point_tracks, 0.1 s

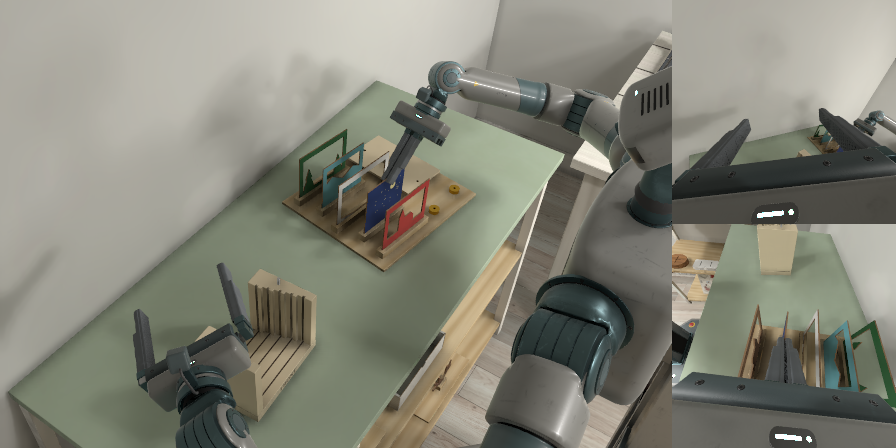R 122 -106 1654, -49 86 13, -74 -49 46, 2. L -222 106 1051, -30 -59 75, 87 -49 -3, 128. Base. Camera 1223, 4 -72 -70
0: (414.7, 130.5, 1.639)
1: (391.9, 178.8, 1.649)
2: (384.5, 174.4, 1.659)
10: (194.8, 355.5, 0.960)
11: (226.3, 271.0, 1.048)
12: (138.2, 320.4, 1.053)
base: (0.000, 0.000, 0.000)

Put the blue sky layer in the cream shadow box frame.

0: (413.4, 121.6, 1.611)
1: (390.3, 170.7, 1.621)
2: (383.3, 166.8, 1.631)
10: (194.8, 355.7, 0.960)
11: (226.3, 271.1, 1.048)
12: (138.2, 320.5, 1.053)
